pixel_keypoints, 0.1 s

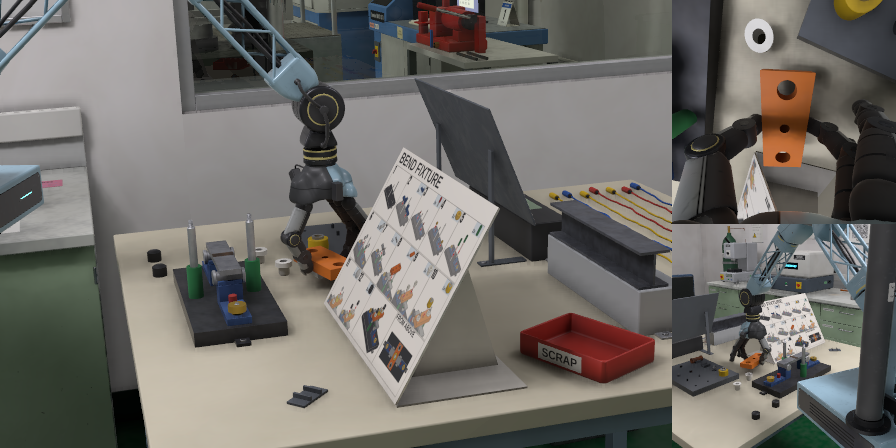R -20 62 1937, 4 96 27, 87 -17 47, 51, tips 0 -37 175, 30 97 176, 0 37 178, -30 98 175. Base. Camera 642, -4 -96 -27

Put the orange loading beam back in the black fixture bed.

R479407489469508490495499488t500537486i500499500m500445473r500498500 B500500500
